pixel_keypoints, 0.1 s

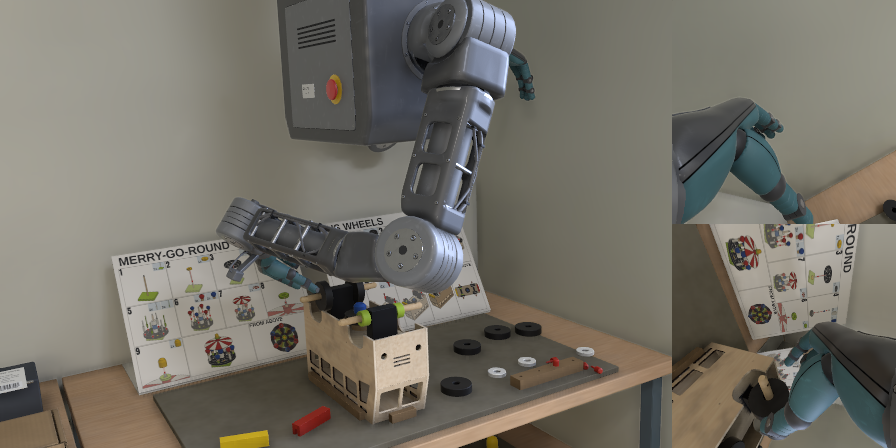R -64 121 1341, 76 55 35, -42 1 91, 49, tips 15 3 125, 15 91 126, 6 43 74, -10 41 66. L 407 -298 1597, 6 98 19, -89 14 -44, 96, tips 15 12 123, 21 -106 124, 4 -106 125, -13 -107 122. Base. Camera 589, -6 -98 -19

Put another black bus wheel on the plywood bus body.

R431516503483575499469570503t500500500i500500500m500500500r500500500 L672229500 B500500500
